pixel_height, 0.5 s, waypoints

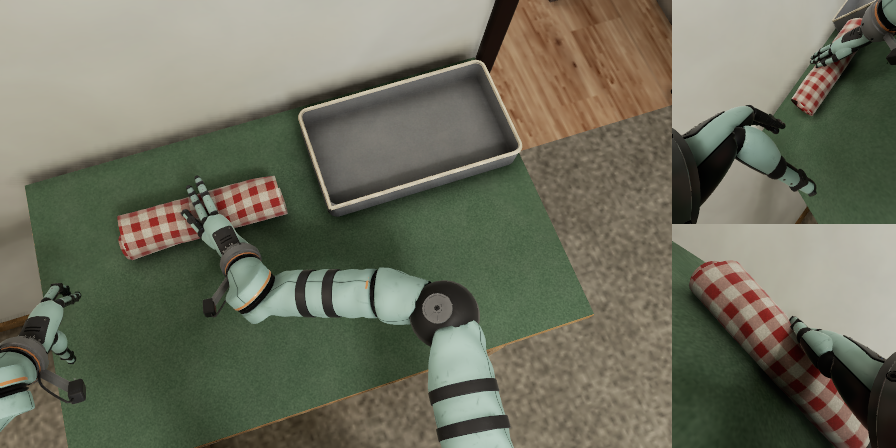R -218 1022 355, -22 88 41, -41 -47 78, 24, tips 46 88 61, 22 121 81, 3 129 86. L -398 908 162, 0 100 9, 7 9 -99, 81, tips 13 8 104, 18 -85 106, 3 -87 105. Camera 1041, -1 94 33, 100 1 0

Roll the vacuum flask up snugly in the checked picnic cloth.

R199183026500500499502t501498503i500501499m500500500 L070325133500500500500t500500500i500498500m500500500
